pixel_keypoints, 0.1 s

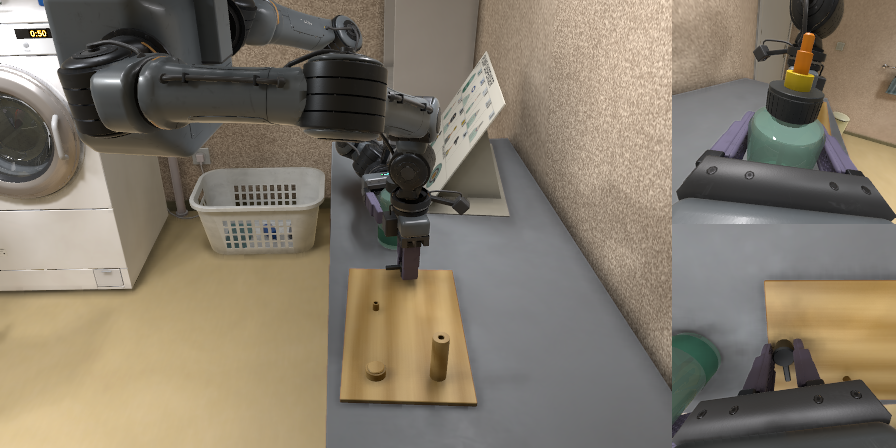R 132 79 1094, 2 86 51, 12 50 -86, 28. L 127 -24 1167, 22 54 -81, -97 13 -18, 79. Base. Camera 1454, -2 -86 -51

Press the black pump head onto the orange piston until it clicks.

R573478500568554496572572504 L546436500541484501585476499
